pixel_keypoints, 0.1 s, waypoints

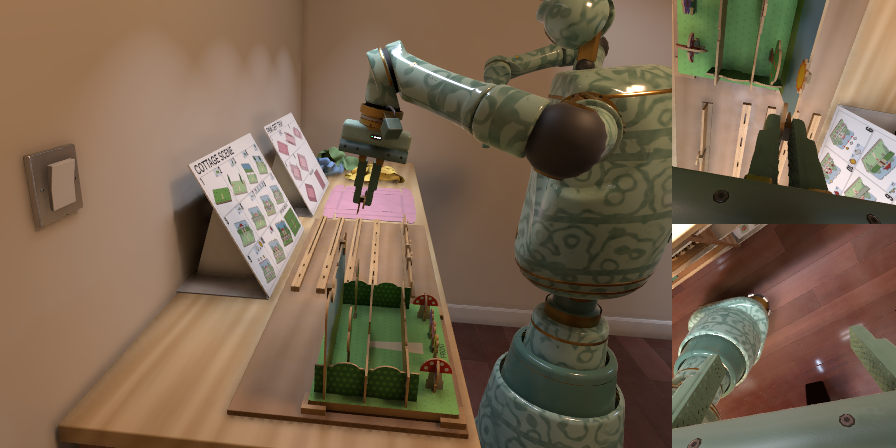R 477 -259 1523, -3 95 32, 39 -28 88, 110. L 46 -47 830, -18 92 33, -98 -21 3, 9. Base. Camera 461, 3 -95 -32

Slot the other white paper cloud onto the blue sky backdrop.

R655317499648380500653371500 L530351465513458466525461465 B500500500
